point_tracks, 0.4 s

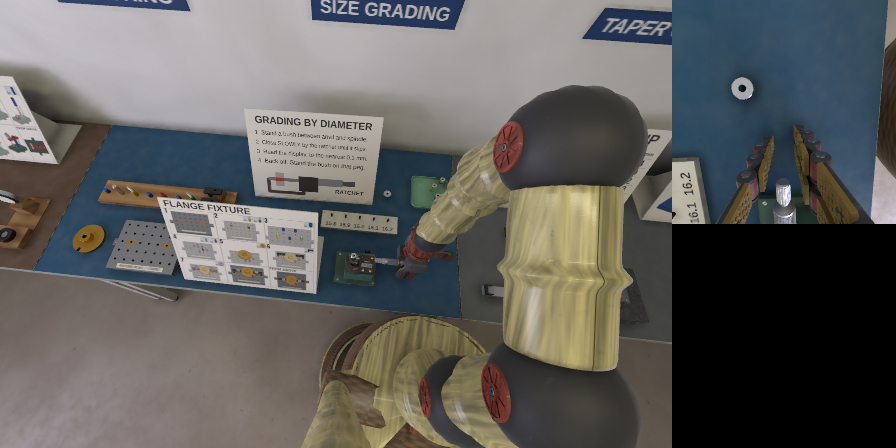R 213 140 934, -1 41 91, -12 91 -41, 26. Camera 937, 0 -42 -91
0: (412.3, 256.0, 0.825)
1: (403.2, 260.6, 0.944)
2: (402.9, 274.9, 0.925)

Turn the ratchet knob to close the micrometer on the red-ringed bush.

0: (413.9, 251.1, 0.821)
1: (404.5, 256.4, 0.940)
2: (404.2, 270.6, 0.921)
